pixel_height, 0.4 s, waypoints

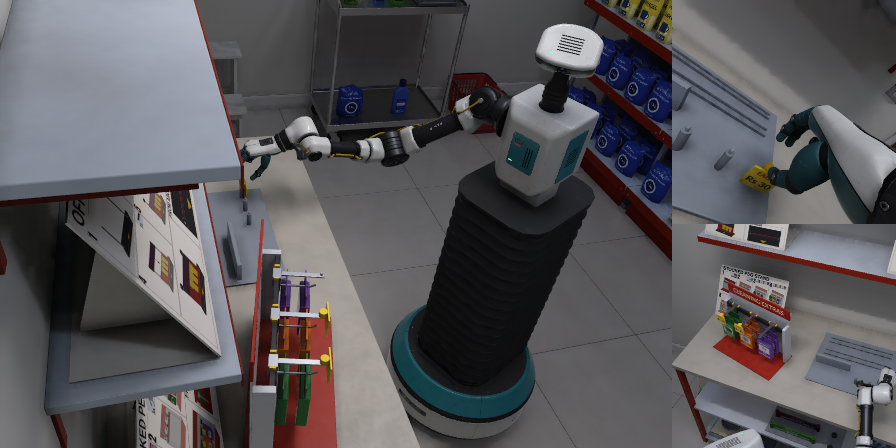R -168 1122 1529, -42 90 -10, -88 -43 -22, 37, tips 15 21 125, 23 73 126, 6 73 125, -10 40 66, -22 39 60. Base. Camera 1226, 6 65 76, 100 -10 0

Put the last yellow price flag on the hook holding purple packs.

R243176086500499500499t499499499i500500500m500501500r500500500l500500499 B500500500
